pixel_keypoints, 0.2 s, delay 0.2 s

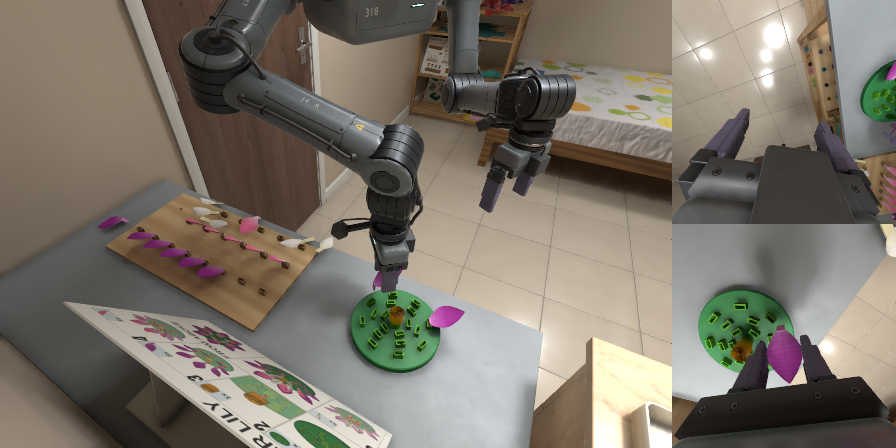R 99 105 670, 5 72 69, -15 -68 72, 45. L 354 -58 694, 2 74 67, -86 35 -37, 94. Base. Camera 1421, -2 -74 -67

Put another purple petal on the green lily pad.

R594517489597592500575565482 L687381500647471500684444500 B500500500
